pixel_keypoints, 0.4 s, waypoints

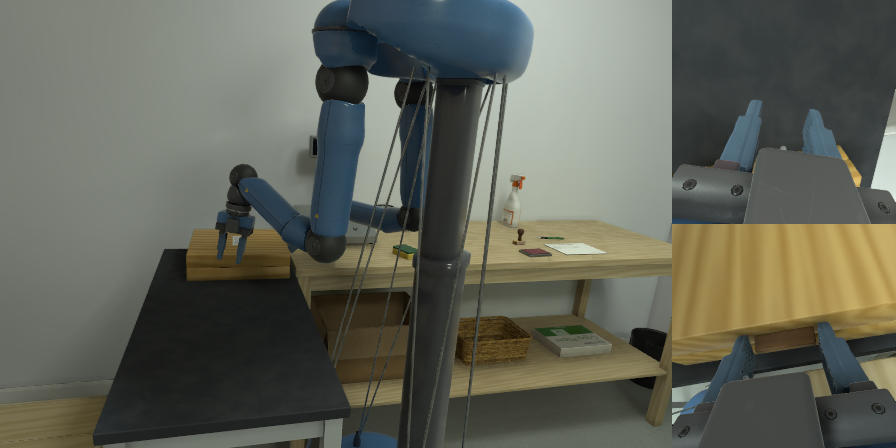R -161 74 1632, -81 59 -2, -21 -25 94, 64. L -295 91 1278, -21 96 17, -98 -21 -1, 42. Base. Camera 553, 5 -97 -25

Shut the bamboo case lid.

R481499500456535497453523503 L401485500 B500500500
